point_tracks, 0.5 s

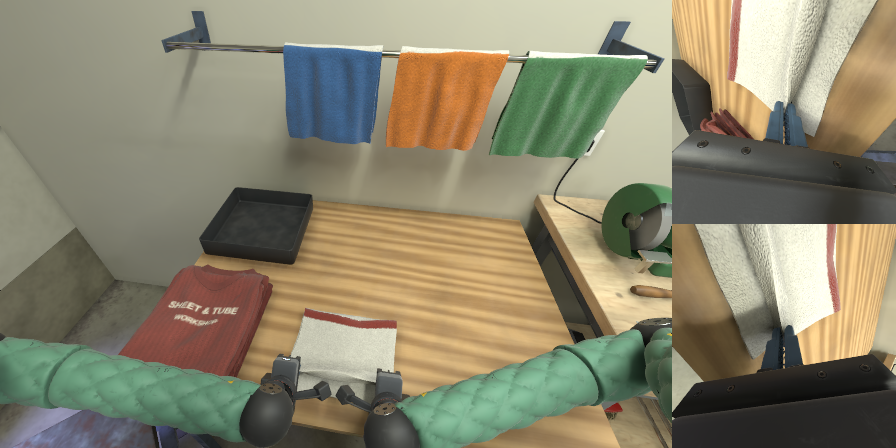R 108 358 687, 10 12 99, 11 -99 11, 4. L -95 338 710, 9 12 99, -11 99 -11, 4. Base. Head 0 41. Camera 1533, 0 -75 -66
0: (386.8, 408.5, 0.569)
1: (382.6, 388.7, 0.686)
2: (383.6, 377.4, 0.689)
10: (279.9, 390.9, 0.591)
11: (293.4, 374.8, 0.708)
12: (294.7, 363.9, 0.711)
base: (0.000, 0.000, 0.000)
head: (0.002, 0.716)

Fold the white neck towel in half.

0: (386.9, 404.9, 0.570)
1: (382.1, 391.5, 0.685)
2: (383.7, 373.0, 0.691)
10: (279.8, 387.3, 0.592)
11: (292.8, 376.7, 0.707)
12: (294.9, 360.3, 0.713)
head: (0.005, 0.717)
